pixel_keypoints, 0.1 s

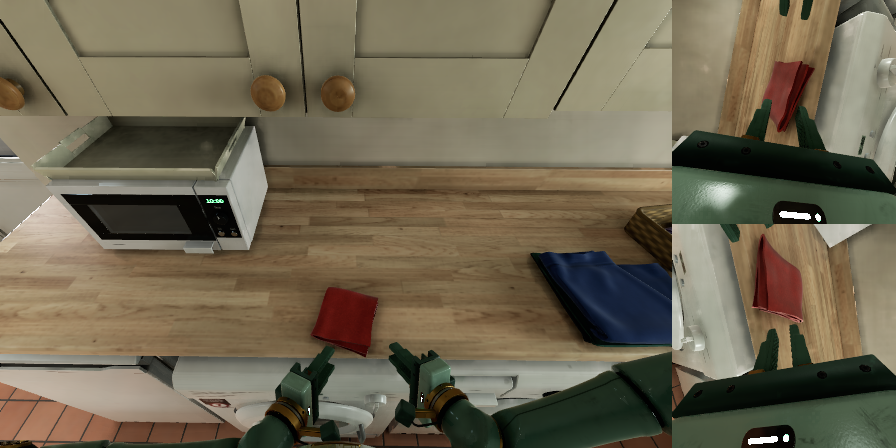R 124 269 577, -41 -21 89, -1 -97 -23, 17. L -17 283 576, 48 -31 82, 0 94 35, 35. Base. Head 0 46. Camera 1583, 0 -70 -72

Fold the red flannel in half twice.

R587734511551687514552667521 L457782505492720503492691501 B500500500
